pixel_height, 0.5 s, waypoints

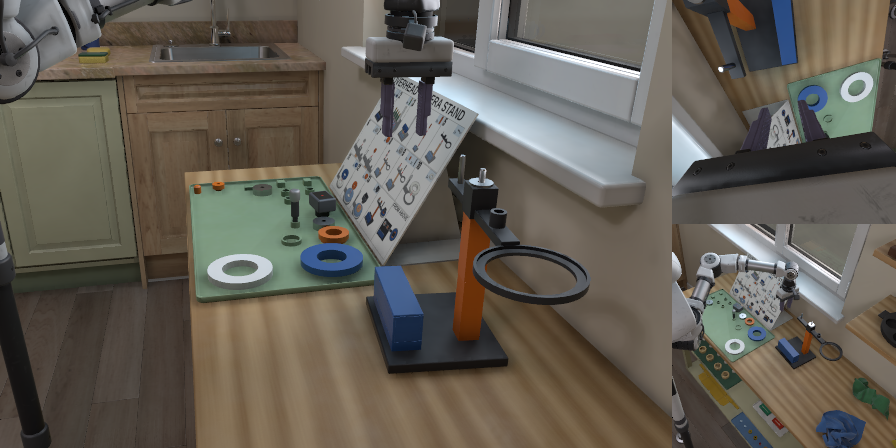R 100 217 872, -1 100 0, -98 -1 -18, 39. Base. Camera 492, 0 39 92, 100 -1 0

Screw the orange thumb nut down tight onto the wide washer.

R327127233500490501500 B500500500
